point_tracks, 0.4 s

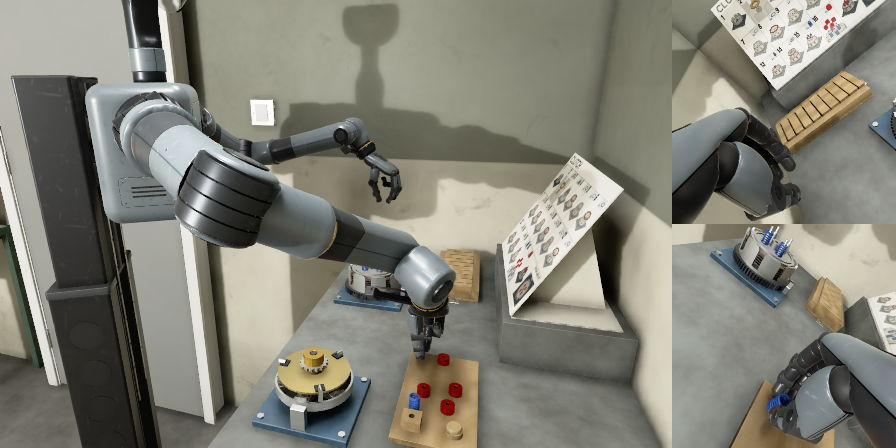R 161 235 846, 2 95 30, 31 -29 91, 8, tips 17 35 123, 25 60 124, 6 59 124, -13 40 64. L 144 -79 1320, 1 95 31, -95 -8 29, 13, tips 17 -32 124, 25 -62 124, 6 -61 124, -13 -40 66. Base. Camera 524, -1 -95 -30
0: (421.5, 288.9, 0.809)
1: (417.9, 349.8, 0.833)
2: (419.8, 341.8, 0.858)
3: (0.017, 0.035, 0.123)
4: (0.025, 0.060, 0.124)
5: (0.006, 0.059, 0.124)
6: (-0.013, 0.040, 0.064)
10: (383.9, 156.7, 1.284)
11: (377.6, 196.3, 1.325)
12: (388.5, 197.0, 1.316)
13: (0.017, -0.032, 0.124)
14: (0.025, -0.062, 0.124)
15: (0.006, -0.061, 0.124)
16: (-0.013, -0.040, 0.066)
base: (0.000, 0.000, 0.000)

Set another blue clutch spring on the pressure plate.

0: (417.9, 256.2, 0.814)
1: (414.6, 316.7, 0.841)
2: (416.4, 311.7, 0.859)
3: (0.019, 0.048, 0.119)
4: (0.024, 0.052, 0.121)
5: (0.006, 0.053, 0.121)
6: (-0.013, 0.040, 0.059)
10: (383.8, 156.6, 1.284)
11: (377.5, 196.3, 1.325)
12: (388.4, 197.0, 1.316)
